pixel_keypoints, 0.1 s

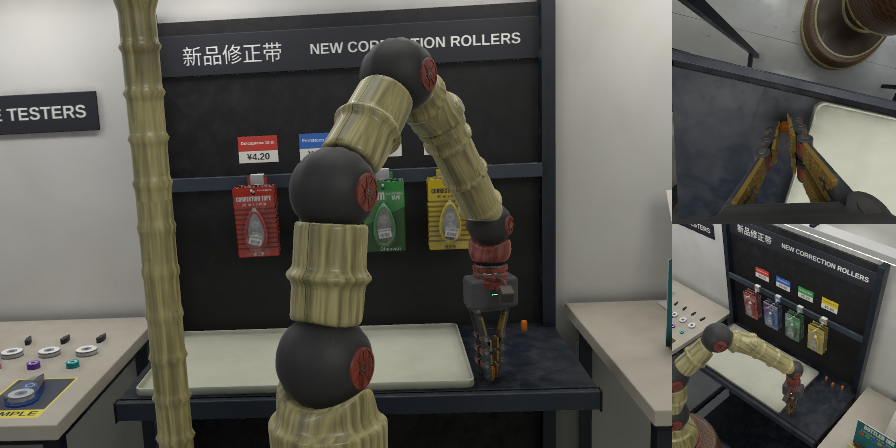R 297 272 1474, 5 98 18, -98 9 -19, 11. Base. Camera 566, -5 -98 -18

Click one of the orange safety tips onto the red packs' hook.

R650609498657698497648700498
